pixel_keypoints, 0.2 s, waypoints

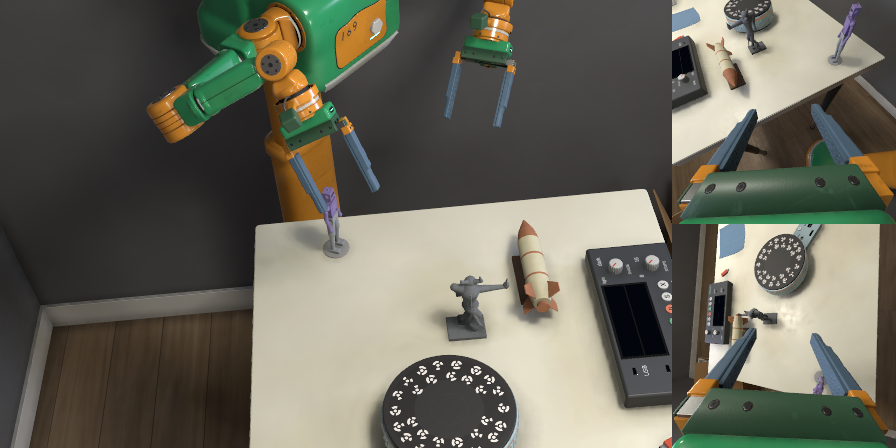R 16 -46 1556, 46 85 25, -86 35 37, 80. L 243 -192 1816, -22 98 0, -92 -21 32, 80. Camera 1353, -10 -68 -72

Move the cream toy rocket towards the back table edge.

R516370507578459506521488509 L649241500608331500662346500
